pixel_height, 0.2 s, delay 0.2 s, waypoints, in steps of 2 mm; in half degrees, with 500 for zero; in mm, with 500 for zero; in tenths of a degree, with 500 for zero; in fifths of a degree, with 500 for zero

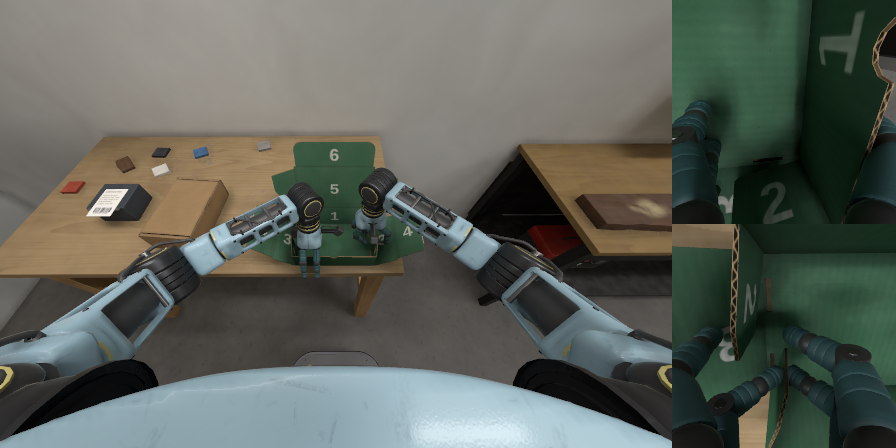R 95 598 357, 0 100 0, -100 0 0, 48, tips 18 -57 131, 19 7 130, -19 7 127, -19 -7 126. L -72 620 303, 0 99 -15, 0 -15 -99, 112, tips 18 66 131, 19 -67 131, -19 -66 131, -19 66 131. Base. Head 0 56. Camera 1495, 0 83 56, 100 0 0

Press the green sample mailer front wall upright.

R365236446499500500500t500499501i500500499m500489494r500511494 L311255434497501500490t501499500i500504502m500500500r500500500 B500500500 E500499
